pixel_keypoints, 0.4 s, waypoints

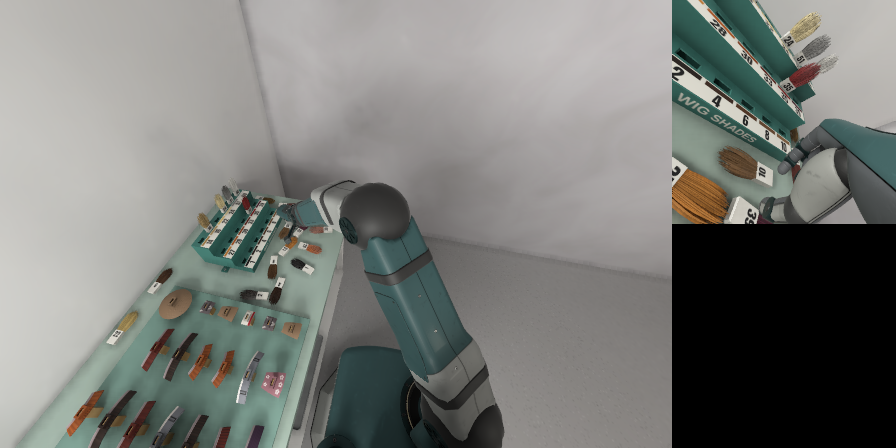R -173 -3 869, 6 40 91, -75 -59 31, 19, tips 15 23 124, 15 71 125, 7 43 74. Base. Head 13 50. Camera 715, 0 -64 -77

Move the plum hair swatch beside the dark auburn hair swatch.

R450484507465504509459500505t500501500m500500499 B500500500
